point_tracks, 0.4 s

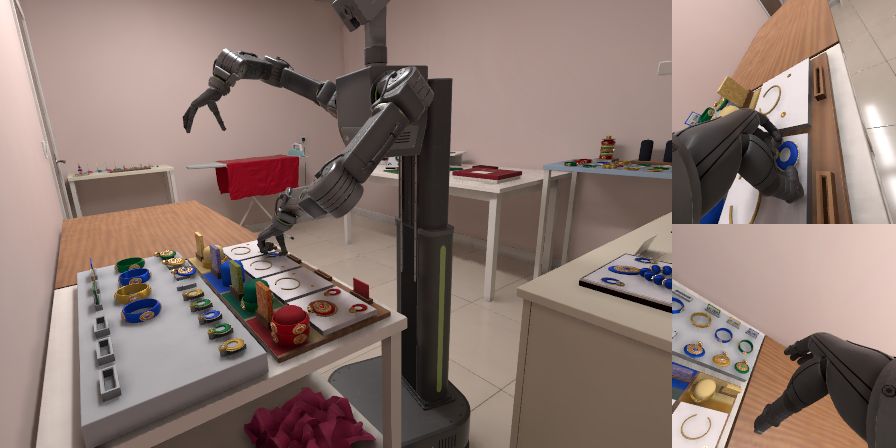R -384 -282 1104, 5 96 27, -94 13 -31, 81, tips 13 -10 103, 18 89 104, 3 90 105, -11 90 102, -24 88 86. L -195 99 1157, 5 96 26, 93 5 -38, 24, tips 14 -14 91, 14 -64 92, 6 -36 60, -8 -34 53, -18 -34 48. Base. Camera 378, -5 -96 -27
0: (199.1, 84.2, 1.072)
1: (222.6, 126.5, 1.120)
2: (186.8, 128.3, 1.088)
3: (0.013, -0.010, 0.103)
4: (0.018, 0.089, 0.104)
5: (0.003, 0.090, 0.105)
6: (-0.011, 0.090, 0.102)
7: (-0.024, 0.088, 0.086)
10: (268.2, 217.6, 1.126)
11: (278.2, 255.7, 1.149)
12: (266.1, 254.6, 1.165)
13: (0.014, -0.014, 0.091)
14: (0.014, -0.064, 0.092)
15: (0.006, -0.036, 0.060)
16: (-0.008, -0.034, 0.053)
17: (-0.018, -0.034, 0.048)
base: (0.000, 0.000, 0.000)

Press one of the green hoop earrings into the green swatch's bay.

0: (199.0, 84.2, 1.072)
1: (222.6, 126.5, 1.120)
2: (186.8, 128.3, 1.088)
10: (267.9, 215.9, 1.124)
11: (278.9, 254.1, 1.146)
12: (265.6, 253.1, 1.164)
13: (0.013, -0.011, 0.091)
14: (0.013, -0.067, 0.092)
15: (0.006, -0.036, 0.061)
16: (-0.008, -0.034, 0.055)
17: (-0.018, -0.034, 0.049)
